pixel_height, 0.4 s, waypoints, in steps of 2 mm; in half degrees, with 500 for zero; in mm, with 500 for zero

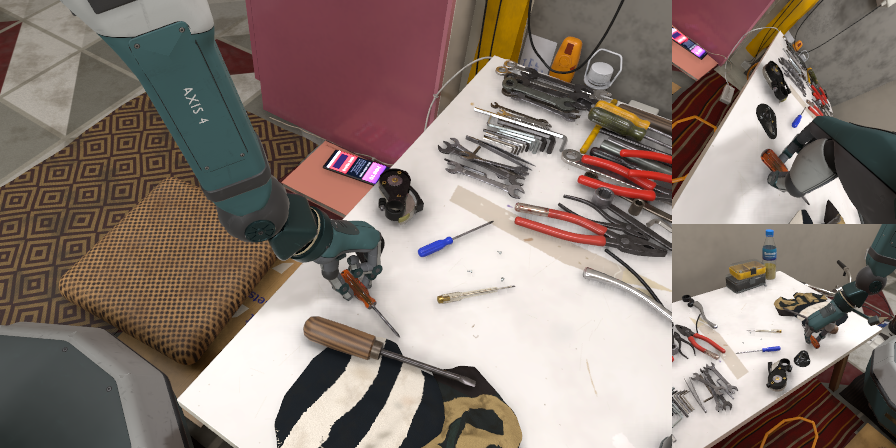R 28 670 456, 14 97 -18, 83 -1 55, 6, tips 15 33 124, 15 62 125, 7 45 64. Camera 1086, 0 76 64, 100 0 0

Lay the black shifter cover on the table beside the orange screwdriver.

R356284208491486493494t501509497i501491497m500500500
